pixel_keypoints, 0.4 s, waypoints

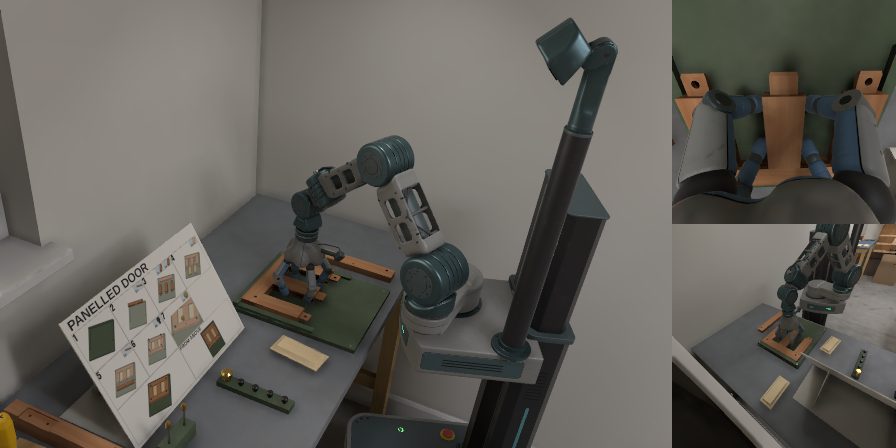R -93 172 1692, -10 87 49, -92 10 -37, 71, tips 0 -45 157, 45 0 157, 0 45 157, -45 0 157. Base. Camera 1850, 10 -85 -51

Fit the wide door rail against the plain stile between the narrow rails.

R468538500482590501448598499t500498500i502500500m500502500r498500500 B500500500
